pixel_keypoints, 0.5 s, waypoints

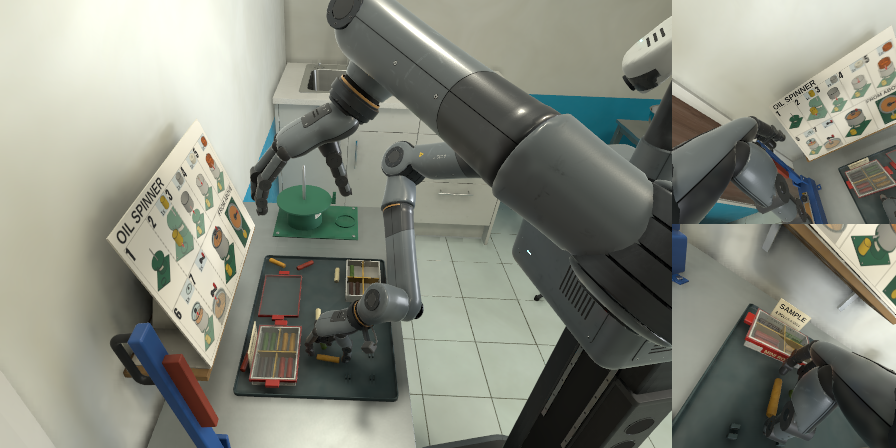R -18 299 998, -6 80 59, -95 -24 22, 41, tips 16 7 124, 27 85 125, 6 44 75, -13 40 67. L -45 -47 606, -3 81 59, 98 -8 16, 96, tips 17 13 122, 29 -106 123, 6 -107 125, -18 -107 121. Camera 859, 3 -81 -59

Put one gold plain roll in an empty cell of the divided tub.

R494639501502696502480685500t500504500i499495500m500500500r500500500 L466327500
